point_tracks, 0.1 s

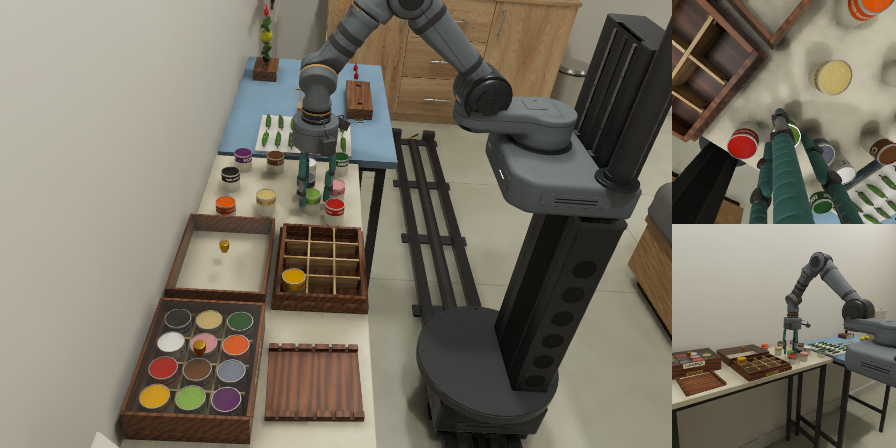R -58 -70 1350, -8 80 60, -100 -9 -1, 55. Base. Camera 802, 7 -80 -60
0: (313.1, 149.2, 1.278)
1: (326.1, 195.0, 1.350)
2: (294.7, 192.1, 1.350)
base: (0.000, 0.000, 0.000)

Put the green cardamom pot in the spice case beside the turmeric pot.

0: (313.2, 149.6, 1.279)
1: (326.0, 195.4, 1.351)
2: (294.6, 192.4, 1.350)
